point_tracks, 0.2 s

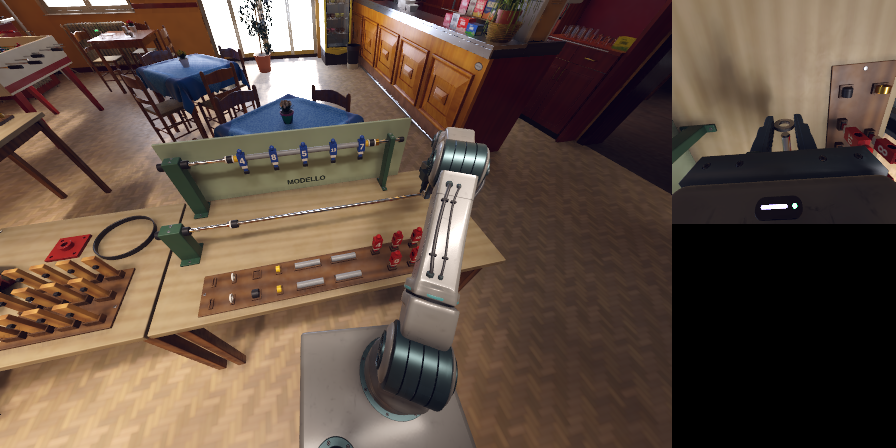R 366 -127 922, 0 65 76, 21 74 -64, 28. Base. Camera 766, 0 -65 -76
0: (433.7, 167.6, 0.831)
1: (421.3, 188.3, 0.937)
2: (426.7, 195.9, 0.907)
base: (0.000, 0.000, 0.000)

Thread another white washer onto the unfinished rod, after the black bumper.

0: (430.8, 168.0, 0.829)
1: (420.2, 190.9, 0.926)
2: (422.5, 194.1, 0.913)
